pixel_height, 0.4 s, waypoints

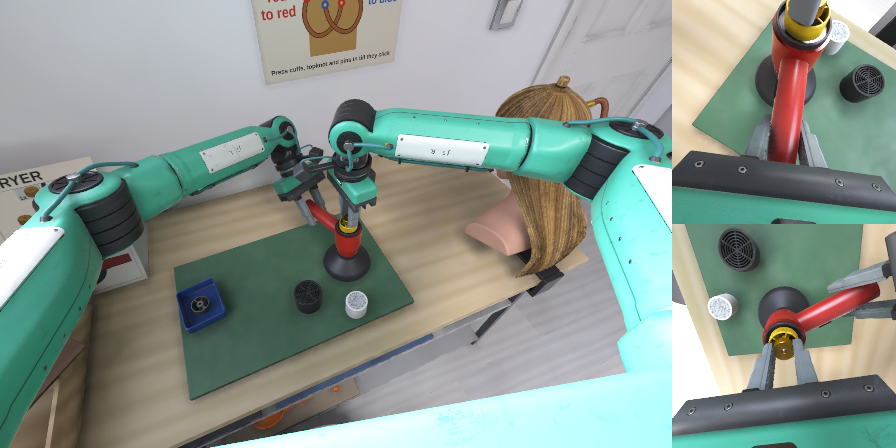R 28 485 435, 0 100 -1, -46 0 89, 23. L -45 561 504, 41 82 -40, -69 -1 -72, 31. Base. Head -9 49. Camera 668, 0 76 65, 100 0 0

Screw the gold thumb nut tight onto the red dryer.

R348216182500501500517 L316215107500499500469 B500500500
